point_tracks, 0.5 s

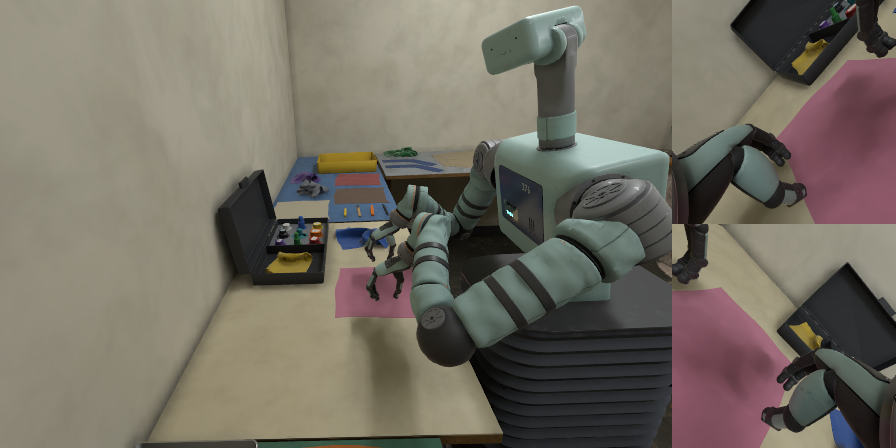R 135 100 1049, 4 93 37, -100 2 7, 34, tips 12 16 104, 18 62 105, 3 62 105. L 125 175 870, 4 93 38, 100 -1 -7, 34, tips 13 -16 104, 18 -63 105, 4 -62 105. Base. Camera 548, -4 -93 -38
0: (380.4, 219.0, 1.004)
1: (389.2, 256.3, 1.047)
2: (371.2, 256.4, 1.051)
3: (0.012, 0.016, 0.104)
4: (0.018, 0.062, 0.105)
5: (0.003, 0.062, 0.105)
10: (385.8, 250.0, 0.825)
11: (396.1, 293.4, 0.868)
12: (374.3, 293.4, 0.872)
13: (0.013, -0.016, 0.104)
14: (0.018, -0.063, 0.105)
15: (0.004, -0.062, 0.105)
base: (0.000, 0.000, 0.000)

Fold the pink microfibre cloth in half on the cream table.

0: (380.8, 230.3, 1.019)
1: (389.4, 266.7, 1.061)
2: (371.7, 266.8, 1.065)
5: (0.003, 0.063, 0.105)
10: (385.6, 262.9, 0.839)
11: (395.7, 304.9, 0.882)
12: (374.2, 304.9, 0.886)
13: (0.012, -0.016, 0.104)
15: (0.004, -0.063, 0.105)
